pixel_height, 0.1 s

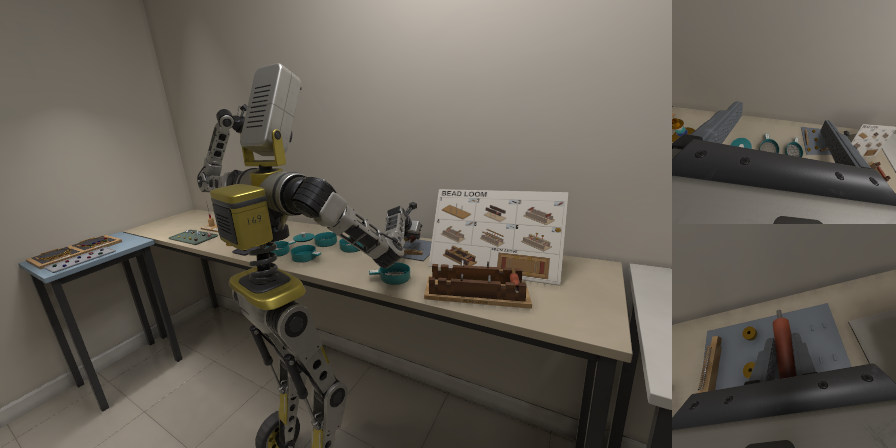R 280 537 1393, 43 67 61, 81 0 -58, 23. L -286 67 1536, 72 43 55, 66 -18 -73, 110. Base. Camera 592, -3 31 95, 99 11 0

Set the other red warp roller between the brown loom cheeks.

R411235070500497500477 L271135525 B500500500
